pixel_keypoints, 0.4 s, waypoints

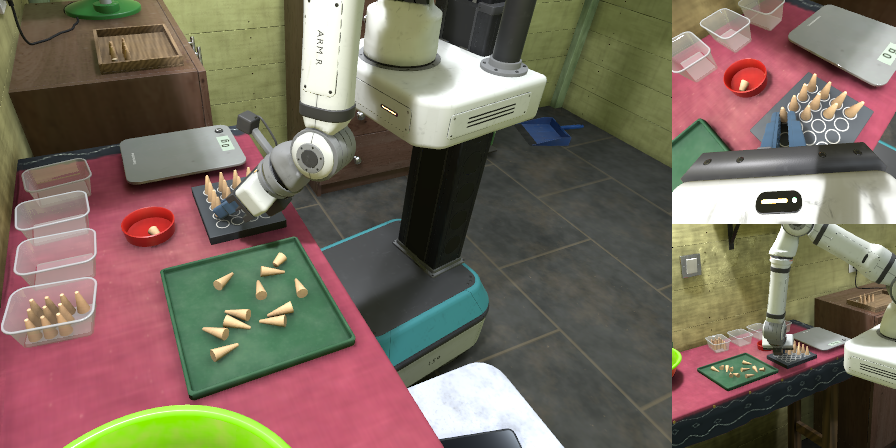R -178 -26 778, -73 33 60, 35 -58 74, 10. Base. Camera 506, 4 -78 -62

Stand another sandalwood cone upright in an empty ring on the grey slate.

R436434505382487499394468508 B500500500
